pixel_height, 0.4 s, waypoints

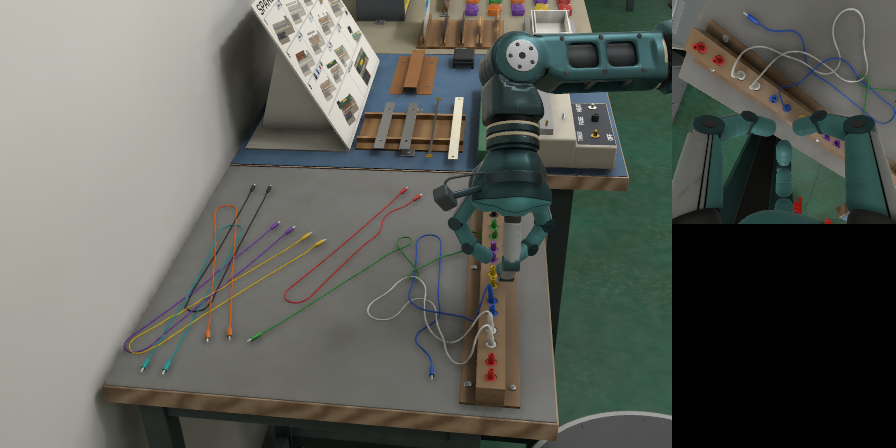R 167 596 813, -5 100 -3, 5 3 100, 22, tips 0 -19 137, 17 10 137, -17 10 137. Base. Camera 677, -3 54 84, 100 6 0

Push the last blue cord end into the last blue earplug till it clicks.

R489273086499410527486t500506497i491494495m509495495 B500500500
